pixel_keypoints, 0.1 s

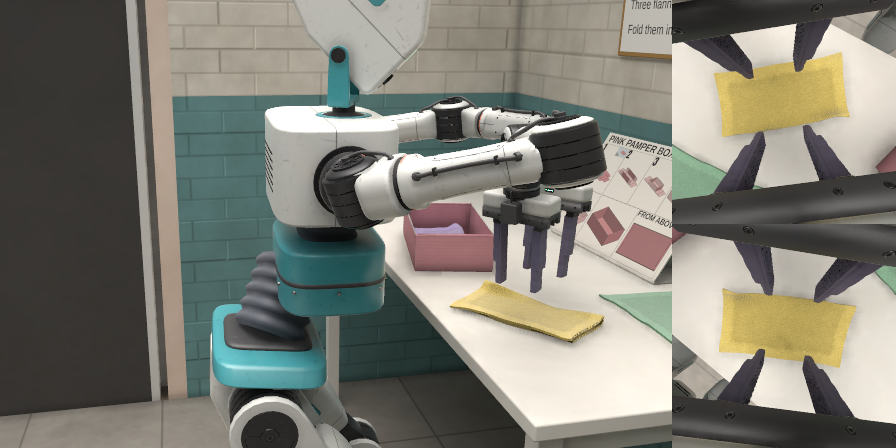R 334 103 1311, 5 94 33, 74 19 -65, 59. L 405 82 1387, -7 98 21, -74 -19 65, 59. Base. Camera 536, 1 -96 -27

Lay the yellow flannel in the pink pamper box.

R682495502661578502700594502 L713476500687560500725574500 B500500500
